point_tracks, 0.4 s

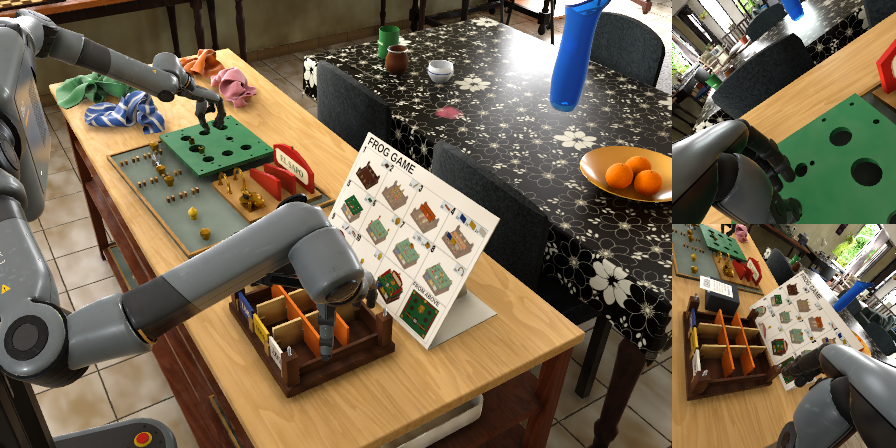R 4 149 1000, -1 81 58, 29 -56 78, 96, tips 17 -13 122, 29 106 123, 6 107 125, -18 107 121. L -360 -286 1938, 1 82 58, -75 39 -53, 17, tips 17 -30 123, 25 -64 125, 6 -64 125, -13 -40 67. Base. Camera 983, -1 -82 -58
0: (338.1, 259.8, 0.931)
1: (325.7, 349.6, 0.955)
2: (348.2, 297.5, 1.046)
3: (0.017, -0.013, 0.122)
4: (0.029, 0.106, 0.123)
5: (0.006, 0.107, 0.125)
6: (-0.018, 0.107, 0.121)
10: (205.9, 85.5, 1.869)
11: (205.4, 126.2, 1.928)
12: (216.2, 122.3, 1.948)
13: (0.017, -0.030, 0.123)
14: (0.025, -0.064, 0.125)
15: (0.006, -0.064, 0.125)
16: (-0.013, -0.040, 0.067)
base: (0.000, 0.000, 0.000)

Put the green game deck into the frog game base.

0: (338.3, 260.2, 0.930)
1: (325.9, 350.1, 0.955)
2: (348.3, 297.9, 1.045)
4: (0.029, 0.106, 0.124)
10: (206.2, 90.3, 1.876)
11: (205.7, 130.5, 1.936)
12: (216.4, 126.6, 1.956)
13: (0.016, -0.031, 0.123)
